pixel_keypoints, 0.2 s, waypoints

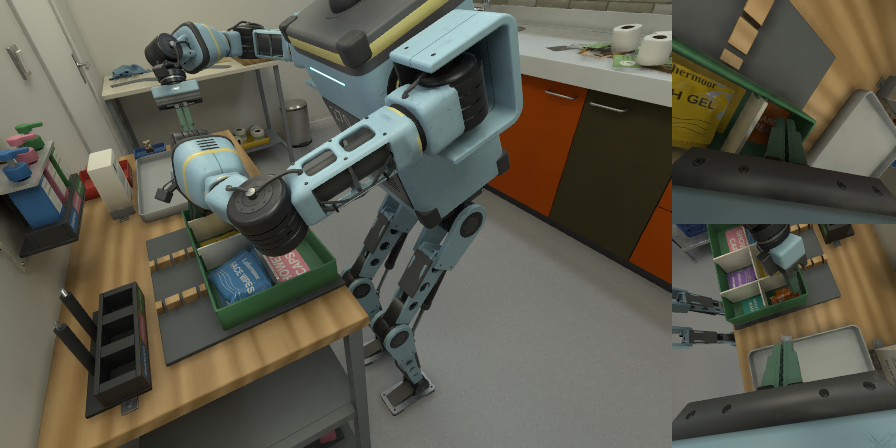R -380 -239 942, 28 95 10, -92 30 -27, 2. L -341 -19 885, -24 65 72, -72 -61 32, 2. Base. Camera 1352, -9 -80 -59

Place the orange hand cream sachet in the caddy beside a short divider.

R339294499356361499352362501 L359437504357484506365496502 B500500500
